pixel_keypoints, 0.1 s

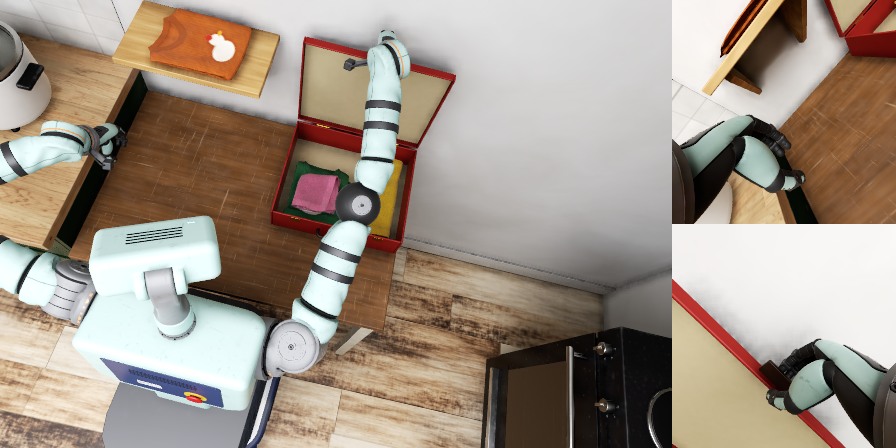R 107 -400 1060, -5 9 99, 25 -96 10, 21, tips 13 24 103, 18 57 105, 3 59 105. L -538 -181 1086, -13 38 92, -23 89 -40, 32, tips 13 -17 104, 18 -62 105, 3 -61 105. Base. Camera 2036, 12 -38 -92

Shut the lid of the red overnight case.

R552210500541260500545240499t500505499i500497499m500498500 L265346500277404499287375501t500500500i500500500m500500500 B500500500
